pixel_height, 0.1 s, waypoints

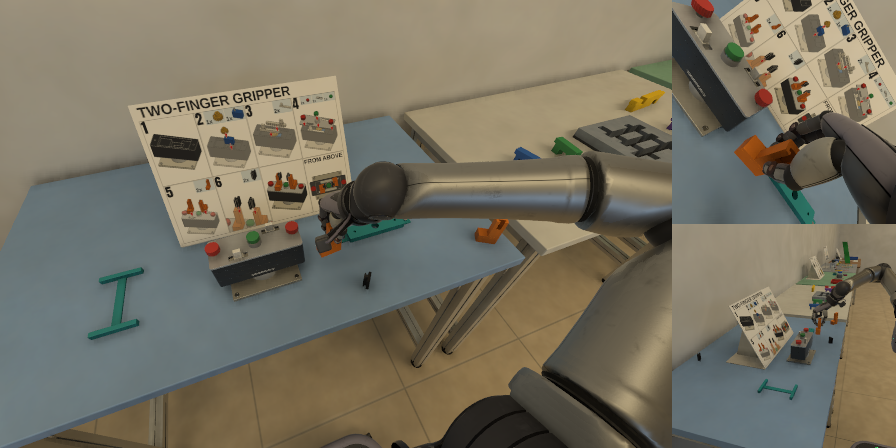R -4 420 344, 0 100 0, -50 0 86, 10, tips 13 27 104, 19 49 105, 5 49 105, -8 35 47. Base. Head -20 49. Camera 540, 0 75 66, 100 0 0

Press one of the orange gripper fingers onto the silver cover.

R329220155500501500490t502519492i499490496m499490495r500500500 B500500500 E502499
